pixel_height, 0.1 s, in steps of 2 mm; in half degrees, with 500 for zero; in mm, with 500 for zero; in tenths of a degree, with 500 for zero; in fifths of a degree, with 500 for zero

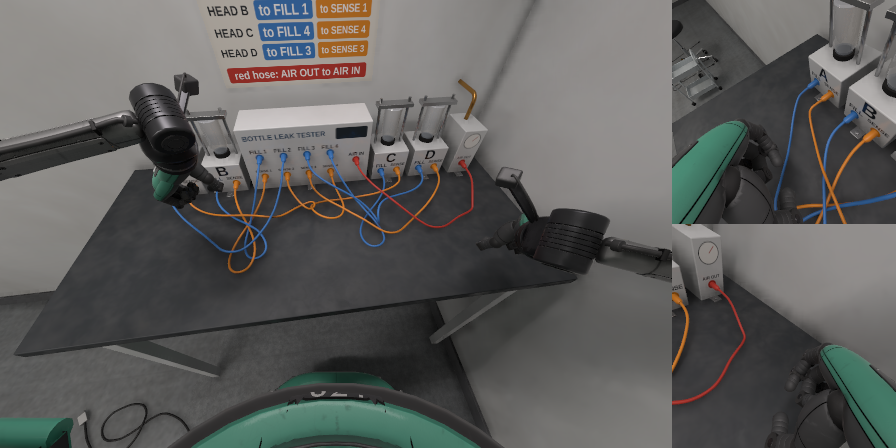R 325 401 284, -19 93 33, 87 0 49, 13, tips 17 27 107, 17 67 108, 6 43 75, -10 40 66, -21 39 59. L -274 340 361, 22 93 30, 98 -21 -7, 13, tips 17 -27 106, 17 -67 108, 6 -43 74, -10 -40 66, -21 -39 59. Base. Head 0 47. Camera 1351, 0 78 63, 100 0 0

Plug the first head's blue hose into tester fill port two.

R488238475500500500501t500500500i499500500m501500500r500500500l500500499 L187201505500506503499t500499501i500500500m500500500l500500500 B500500500
